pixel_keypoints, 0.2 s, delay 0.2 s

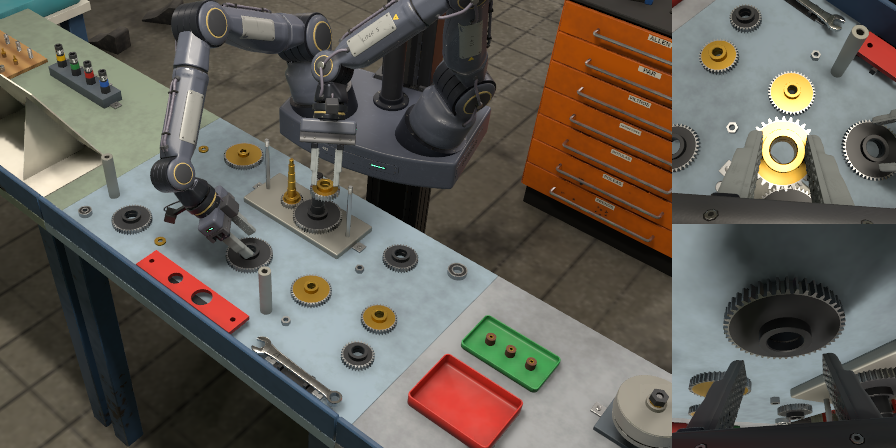R -186 35 1716, 60 59 55, 0 -68 73, 60. L -21 -89 1647, -7 99 8, -100 -7 3, 33. Base. Camera 1246, 3 -73 -68

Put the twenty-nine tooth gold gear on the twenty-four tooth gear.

R372472500409543500413504500 L480314536463396538471399536 B500500500
